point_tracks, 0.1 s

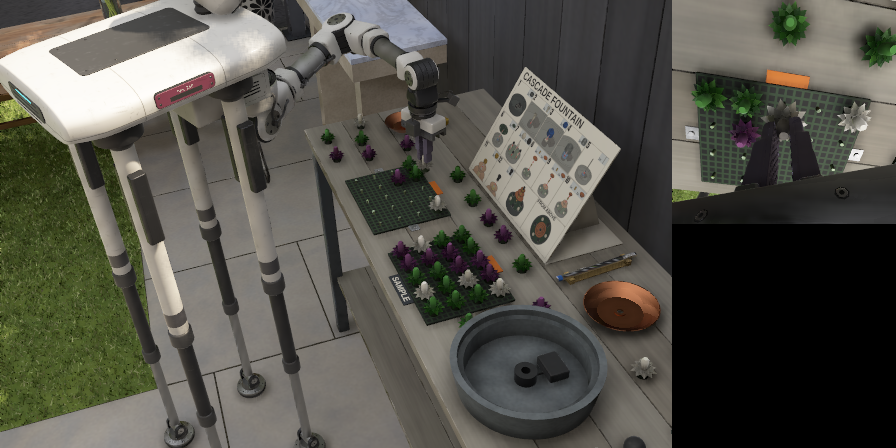R 221 -170 1907, 10 79 60, 61 43 -67, 12. Base. Camera 1959, -10 -79 -60
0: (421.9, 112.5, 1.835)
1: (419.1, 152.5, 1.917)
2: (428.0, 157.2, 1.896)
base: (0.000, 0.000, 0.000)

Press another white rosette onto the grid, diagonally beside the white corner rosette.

0: (411.9, 125.1, 1.804)
1: (410.8, 166.1, 1.883)
2: (416.4, 169.2, 1.869)
